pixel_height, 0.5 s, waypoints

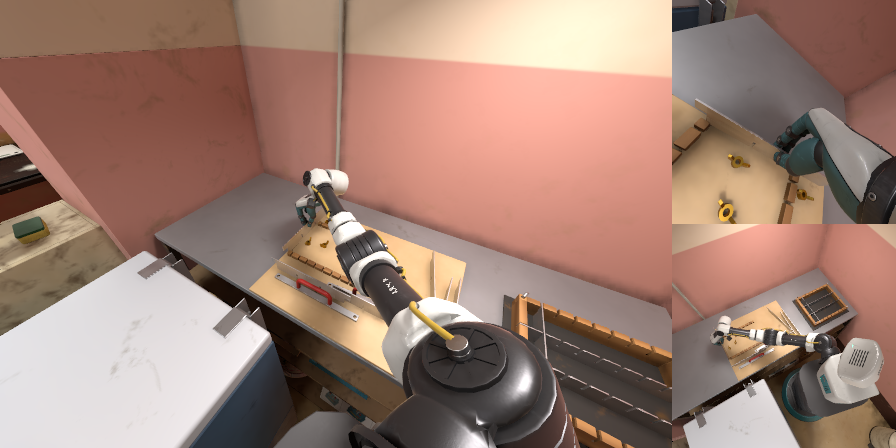R -96 567 690, 0 100 0, -87 0 50, 0, tips 15 37 124, 24 51 126, 6 52 125, -10 41 59, -22 41 53. Base. Head -45 38. Camera 629, 1 64 77, 100 -2 0

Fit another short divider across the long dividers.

R305206135t500508498i499496498m500497499r500500500l500501499 B500500500
